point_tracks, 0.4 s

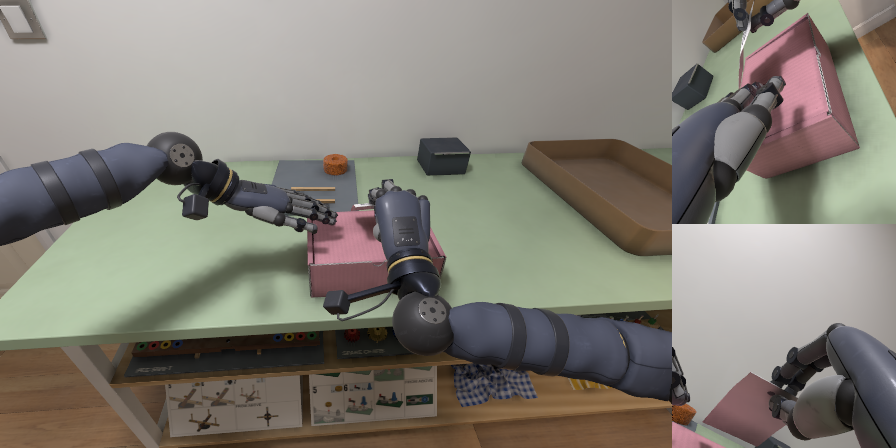R 71 -32 548, -7 -25 97, -3 -97 -25, 0, tips 15 42 123, 24 53 124, 6 53 124, -10 43 56, -22 41 51. L -98 36 589, 13 77 63, -94 30 -18, 30, tips 55 -104 74, 27 -143 97, 4 -153 102, -18 -145 97, -40 -123 85. Base. Head -3 36. Camera 1268, 0 -80 -59
0: (395.6, 221.0, 0.432)
1: (377.5, 209.5, 0.551)
2: (377.5, 197.8, 0.546)
3: (0.015, 0.042, 0.123)
4: (0.024, 0.053, 0.124)
5: (0.006, 0.053, 0.124)
6: (-0.010, 0.043, 0.056)
7: (-0.022, 0.041, 0.051)
10: (262.4, 186.8, 0.514)
11: (266.9, 247.3, 0.584)
12: (293.6, 238.6, 0.593)
13: (0.055, -0.104, 0.074)
14: (0.027, -0.143, 0.097)
15: (0.004, -0.153, 0.102)
16: (-0.018, -0.145, 0.097)
17: (-0.040, -0.123, 0.085)
base: (0.000, 0.000, 0.000)
head: (-0.049, 0.636)

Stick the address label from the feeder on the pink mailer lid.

0: (393.3, 226.3, 0.447)
1: (374.9, 213.8, 0.566)
2: (375.4, 202.4, 0.561)
3: (0.014, 0.050, 0.120)
4: (0.022, 0.049, 0.122)
5: (0.005, 0.049, 0.122)
6: (-0.010, 0.043, 0.055)
7: (-0.021, 0.040, 0.052)
10: (266.2, 185.5, 0.521)
11: (270.1, 245.5, 0.591)
12: (296.6, 237.3, 0.599)
13: (0.055, -0.104, 0.075)
16: (-0.018, -0.145, 0.098)
